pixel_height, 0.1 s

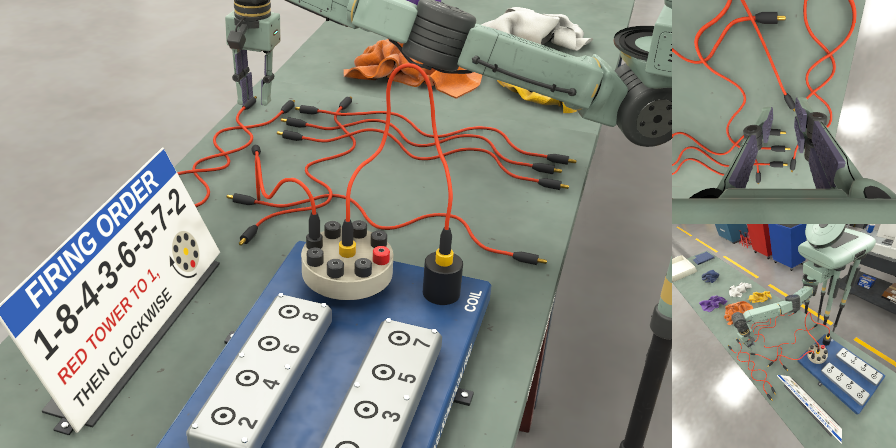R -145 764 1533, -1 100 -5, -94 1 33, 28. Base. Camera 911, 0 57 82, 100 0 0

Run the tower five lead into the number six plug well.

R253103121502467500500 B500500500
